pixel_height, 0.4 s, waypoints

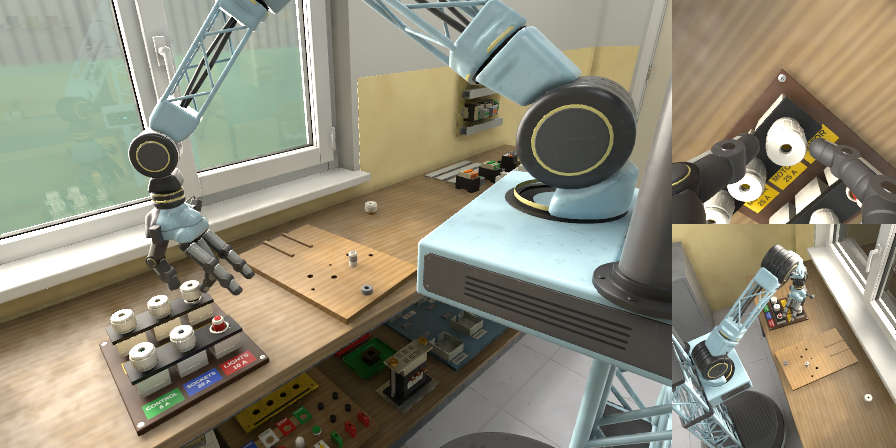R -333 446 722, 0 100 -1, 98 -1 -22, 47, tips 0 -36 176, 30 124 157, 0 34 178, -30 124 157. Camera 544, -2 41 91, 100 5 0

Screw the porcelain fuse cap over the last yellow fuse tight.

R188282096500488500501t500500500i500500500m500500500r500499500
